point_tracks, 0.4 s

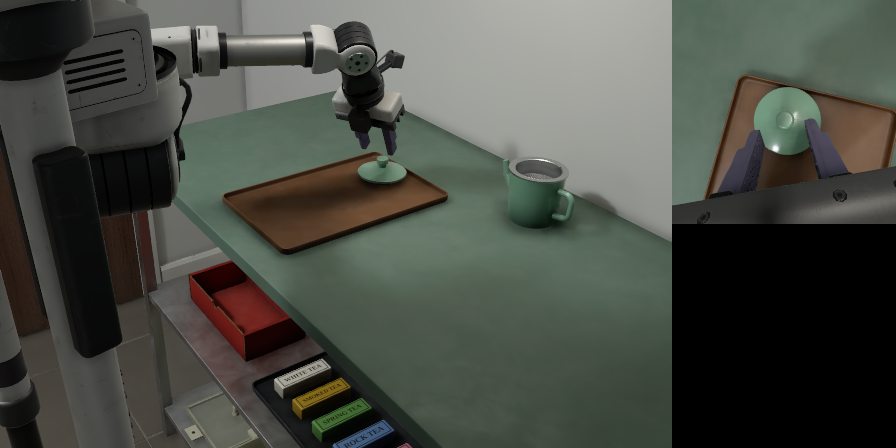R 75 -143 1357, 21 58 79, 87 25 -42, 42. Base. Camera 628, 1 -87 -50
0: (364.8, 95.1, 1.263)
1: (361.4, 139.5, 1.370)
2: (392.7, 146.7, 1.344)
base: (0.000, 0.000, 0.000)

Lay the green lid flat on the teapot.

0: (365.0, 98.1, 1.266)
1: (361.6, 142.0, 1.374)
2: (392.8, 149.3, 1.348)
